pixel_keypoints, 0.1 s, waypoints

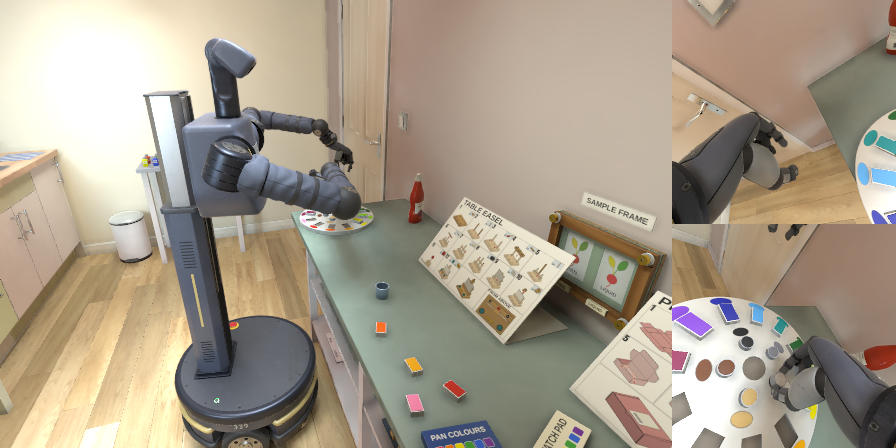R 35 -47 1484, 2 91 40, 60 -33 72, 10, tips 16 29 124, 15 63 125, 6 45 62, -10 43 56, -22 42 51. L 37 -247 1679, 2 91 41, -90 19 -38, 19, tips 16 -23 125, 15 -70 126, 7 -43 74, -10 -40 66, -21 -39 60. Base. Camera 604, -2 -91 -41

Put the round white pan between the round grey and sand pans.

R508441501507484505510483499t501514496i503486496m500499501r499499501l500500500 L507379500502419498512417501t500500500i500500500r500500500l500500500
